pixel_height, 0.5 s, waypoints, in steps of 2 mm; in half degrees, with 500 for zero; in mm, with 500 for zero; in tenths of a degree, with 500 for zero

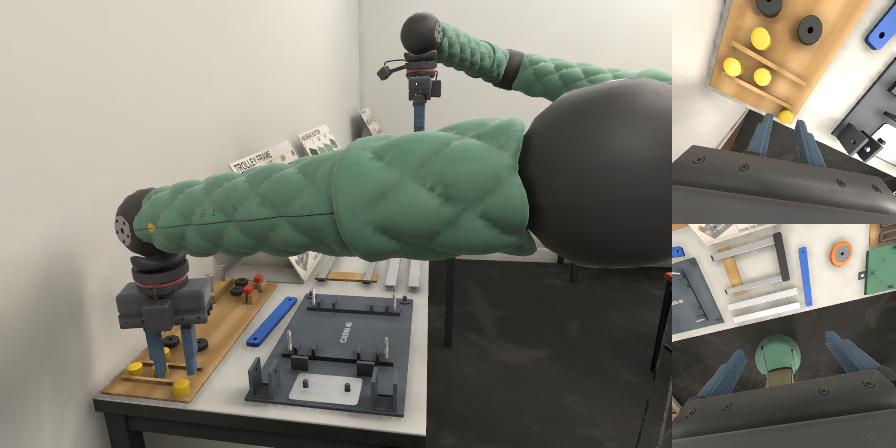R 187 111 1071, 0 100 0, 19 0 98, 110. L -235 368 562, 0 100 0, 100 0 7, 31. Base. Camera 1218, -1 29 96, 100 3 0

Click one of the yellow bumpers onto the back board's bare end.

R419132553 L180383411500500501500 B500500500
